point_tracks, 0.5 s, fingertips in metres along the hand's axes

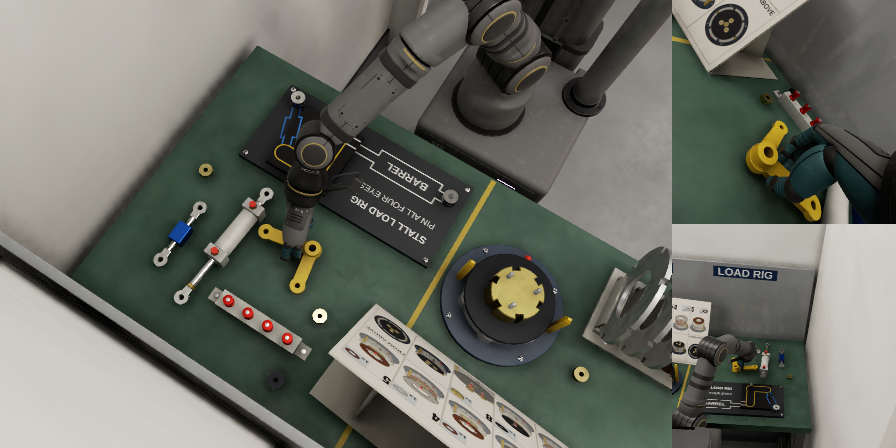R -66 36 1091, -4 34 94, -38 87 -33, 17, tips 12 24 104, 18 54 105, 3 55 105. Base. Camera 1066, 4 -33 -94
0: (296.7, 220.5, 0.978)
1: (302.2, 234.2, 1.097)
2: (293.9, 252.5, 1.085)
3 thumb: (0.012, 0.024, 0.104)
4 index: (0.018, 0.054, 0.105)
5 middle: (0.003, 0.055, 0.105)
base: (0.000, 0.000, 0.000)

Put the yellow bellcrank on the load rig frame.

0: (300.7, 185.2, 0.919)
1: (305.9, 208.5, 1.035)
2: (297.3, 217.9, 1.029)
3 thumb: (0.015, 0.047, 0.095)
4 index: (0.017, 0.037, 0.100)
5 middle: (0.003, 0.047, 0.102)
